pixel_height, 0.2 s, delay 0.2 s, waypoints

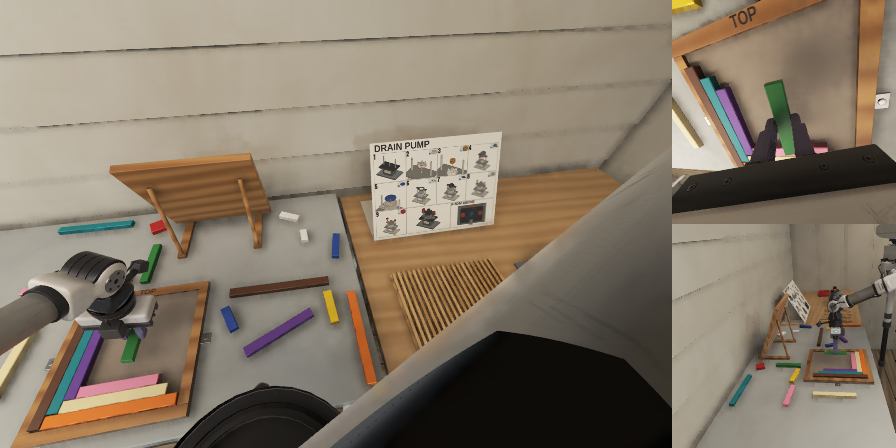R -439 589 229, -23 97 -3, 96 23 17, 21. Base. Camera 658, 0 73 68, 100 0 0

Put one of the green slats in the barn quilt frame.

R133332068500500500491 B513559500
